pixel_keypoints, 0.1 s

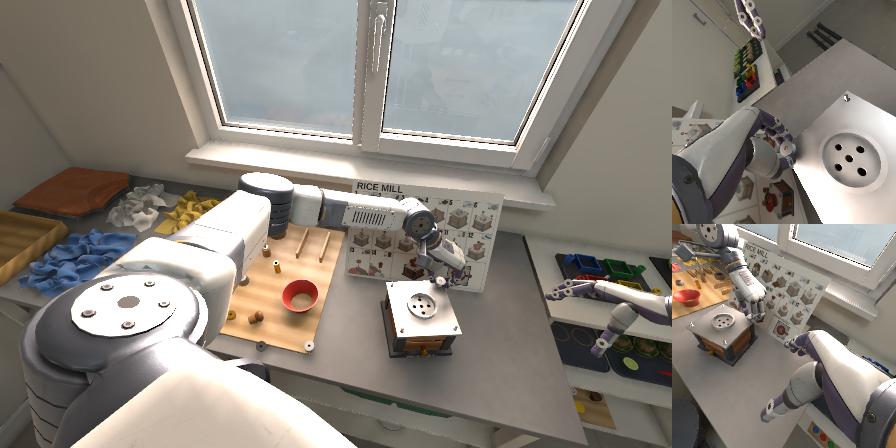R 469 191 567, -43 70 57, -17 -68 71, 96, tips 15 -12 123, 21 106 124, 4 106 125, -13 107 122, -28 104 102. L 271 146 749, 0 72 70, -99 -10 9, 19, tips 15 -30 124, 24 -64 126, 6 -63 125, -10 -43 56, -22 -42 51. Base. Camera 753, 0 -72 -69

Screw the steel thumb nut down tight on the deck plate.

R797590499t500500500i500500500r500500500l500500500 L616537502598580504607584498t500496499i499506498m500504499r500500501l501501501 B500500500
